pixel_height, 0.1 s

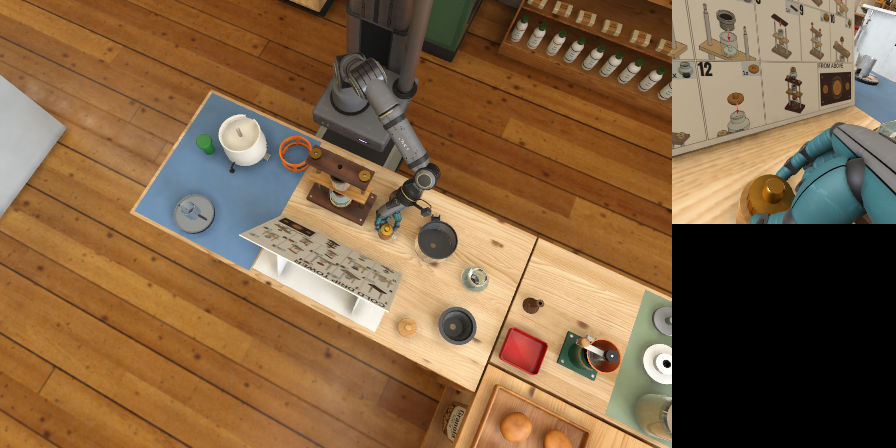R 119 1306 361, 2 88 -47, -100 -1 -5, 21, tips 13 17 105, 13 63 106, 5 37 62. Base. Camera 1346, -3 96 28, 100 3 0

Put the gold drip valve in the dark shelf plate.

R386227040500500500484t500507498i501491498m500500499 B500500500
